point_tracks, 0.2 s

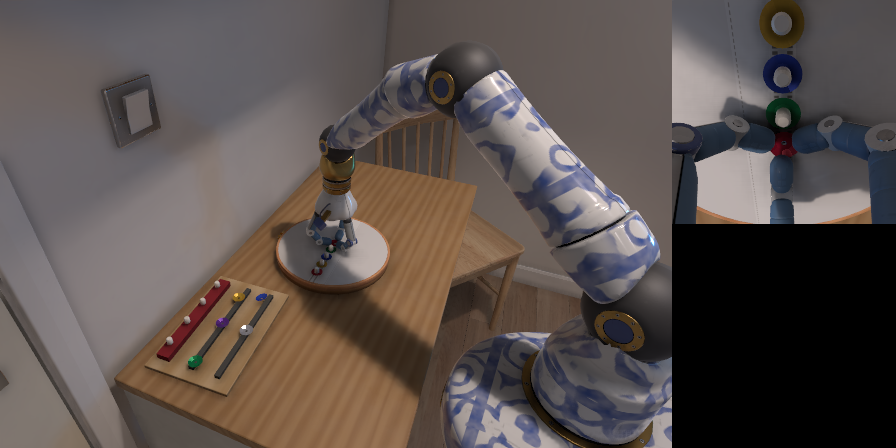R -2 46 977, -2 81 58, -62 -47 63, 16, tips 0 -16 131, 14 8 131, -15 6 131. Base. Camera 626, 3 -82 -58
0: (335.3, 198.9, 0.907)
1: (339.0, 247.0, 0.966)
2: (329.3, 239.2, 0.988)
3: (0.000, -0.016, 0.131)
4: (0.014, 0.008, 0.131)
5: (-0.015, 0.006, 0.131)
base: (0.000, 0.000, 0.000)

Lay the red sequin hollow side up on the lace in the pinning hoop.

0: (335.2, 199.3, 0.908)
1: (338.5, 246.9, 0.967)
2: (329.7, 239.9, 0.988)
3: (0.000, -0.015, 0.131)
4: (0.012, 0.007, 0.131)
5: (-0.013, 0.006, 0.131)
